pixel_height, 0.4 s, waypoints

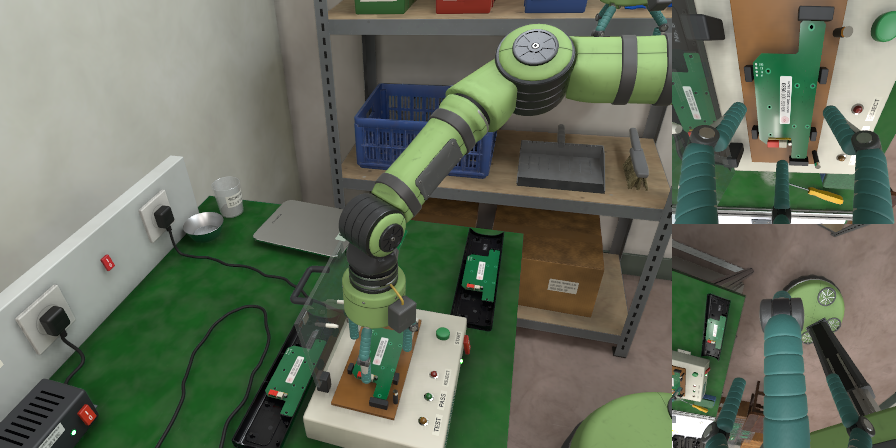R 473 315 920, 0 100 0, 82 0 57, 102. L 9 585 504, -2 100 1, 98 2 17, 81. Camera 674, -5 57 82, 100 8 0

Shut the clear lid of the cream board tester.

R613054358 L374342108499500498500
